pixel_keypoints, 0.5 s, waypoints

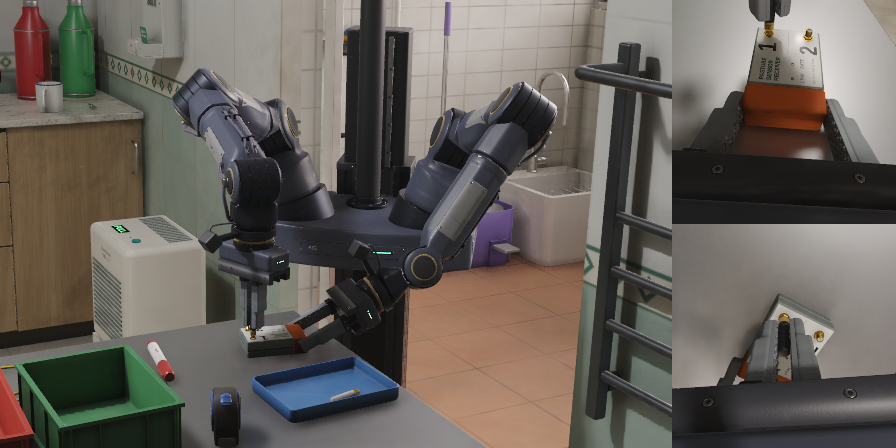R -130 149 1759, -2 96 27, -76 -19 62, 9. L -56 179 1812, -87 48 -14, -29 -27 92, 64. Camera 1504, 2 -96 -27

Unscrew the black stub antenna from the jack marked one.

R417531500430643501405637499 L529610500458652498471677502
